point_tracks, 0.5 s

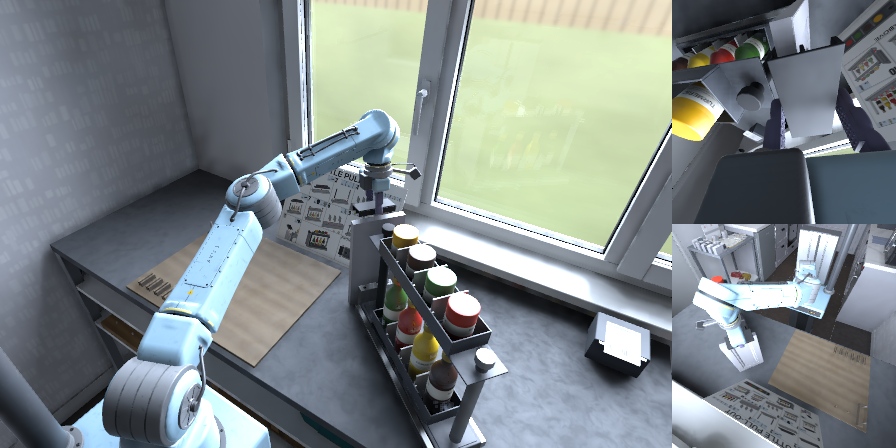R 106 -39 1001, 4 90 43, -32 -39 86, 48. Base. Camera 886, 1 -81 -58
0: (377.0, 161.1, 0.949)
1: (382.6, 212.3, 0.971)
2: (371.6, 202.6, 1.030)
base: (0.000, 0.000, 0.000)

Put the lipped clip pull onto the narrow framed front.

0: (379.9, 161.5, 0.952)
1: (384.7, 211.9, 0.979)
2: (375.1, 203.4, 1.029)
